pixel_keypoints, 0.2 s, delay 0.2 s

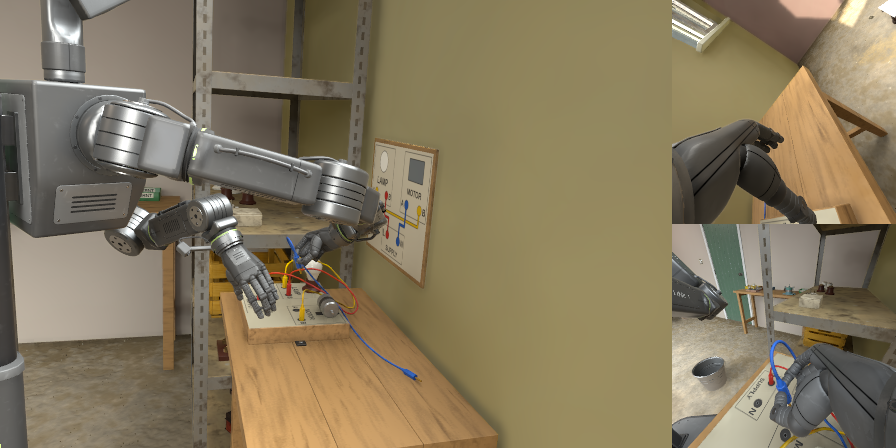R -92 89 1165, -64 76 -9, -39 -22 90, 2, tips 14 28 90, 15 48 92, 6 38 52, -8 37 46, -18 35 43. L -169 159 1018, 21 89 40, -58 -21 78, 81, tips 13 10 103, 18 -89 104, 3 -90 105, -11 -90 102, -24 -88 86. Base. Camera 492, 7 -97 -21

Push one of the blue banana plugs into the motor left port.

R478485491446549498444546493t502515492i503486491m500499501r500500500l500500501 L397539500 B500500500
